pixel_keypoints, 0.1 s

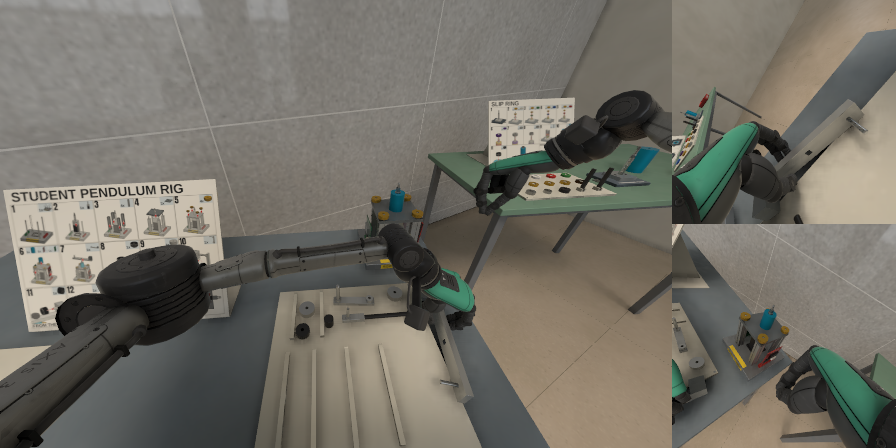R 323 -32 479, -14 86 49, -53 -48 70, 0, tips 14 45 123, 18 52 125, 7 51 124, -10 43 56, -22 42 51. L 213 194 453, 7 74 66, -99 -4 15, 24, tips 15 -28 124, 24 -67 125, 6 -66 125, -10 -40 66, -22 -39 60. Base. Head 6 21. Camera 1209, -3 -82 -57

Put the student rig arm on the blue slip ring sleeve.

R679391499t505528485i501485493m498488493r500500500l501499500 L621592500594640499613643501t500496500i500504500m500504500r500500500l500500499 B500500500
